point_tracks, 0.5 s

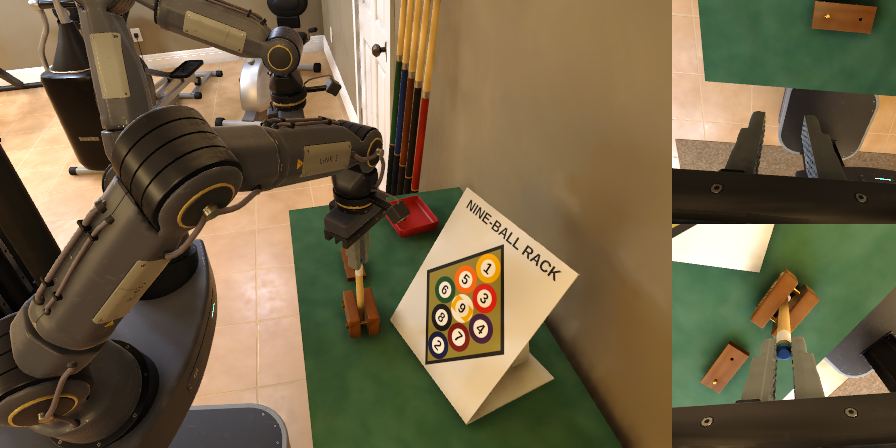R 39 61 833, 6 78 62, -63 51 -58, 12. L -80 -133 981, 6 78 62, 13 61 -78, 30. Base. Camera 732, -7 -78 -62
0: (354.7, 202.5, 0.758)
1: (362.8, 252.8, 0.842)
2: (351.8, 262.9, 0.824)
10: (289.0, 104.2, 0.907)
11: (297.1, 164.9, 0.961)
12: (295.4, 152.6, 1.001)
base: (0.000, 0.000, 0.000)

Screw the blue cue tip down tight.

0: (354.6, 202.4, 0.758)
1: (363.0, 258.5, 0.830)
2: (352.1, 256.7, 0.836)
10: (289.1, 104.2, 0.907)
11: (297.2, 164.9, 0.962)
12: (295.5, 152.6, 1.001)
